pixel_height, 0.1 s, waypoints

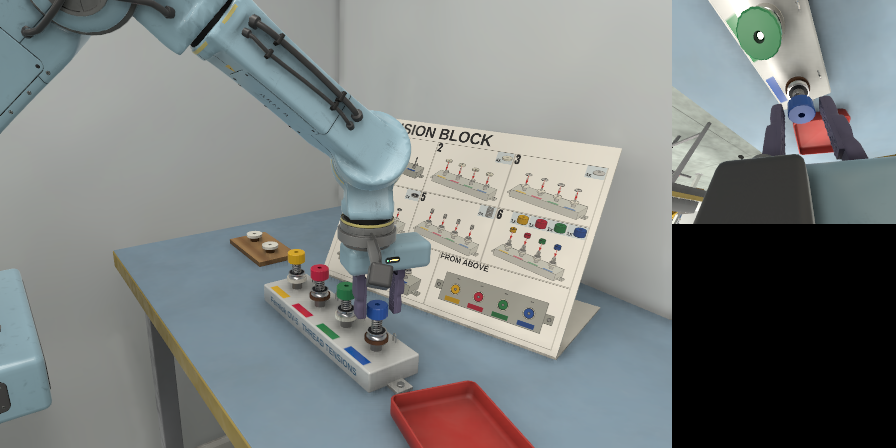R 37 334 623, -1 100 0, 95 1 31, 36. Camera 427, 0 34 94, 100 0 0

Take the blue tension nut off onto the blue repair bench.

R362303093500554500500
